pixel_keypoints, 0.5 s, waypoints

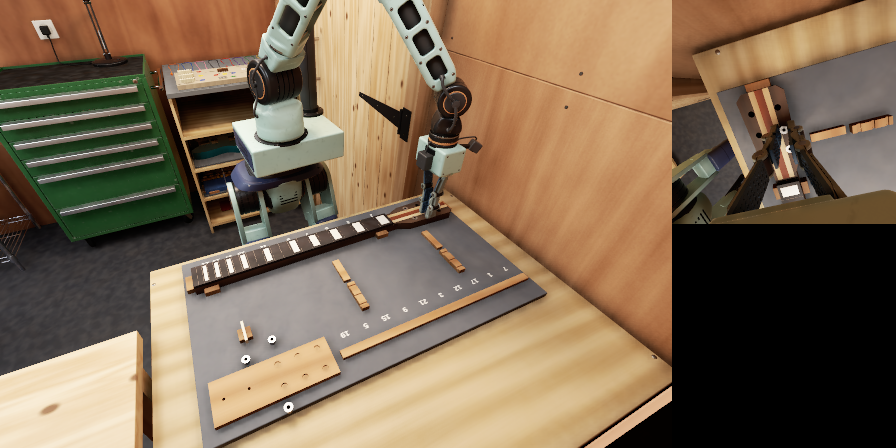R 237 -41 844, 1 77 64, 41 58 -71, 13. Base. Camera 561, -1 -77 -64

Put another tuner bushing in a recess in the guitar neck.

R599414501585468507596483494 B500500500
